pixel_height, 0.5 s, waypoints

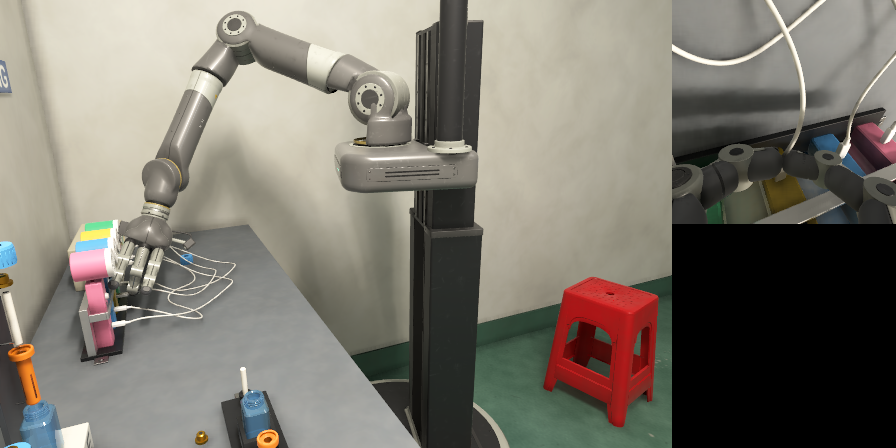R -465 417 939, -22 84 -49, 36 -40 -84, 0, tips 0 -13 158, 30 126 155, 0 8 160, -30 124 157. Base. Camera 462, -1 28 96, 100 4 0

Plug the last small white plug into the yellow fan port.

R124293048504500504500t500504498i500500500m500495498r500503497 B500500500
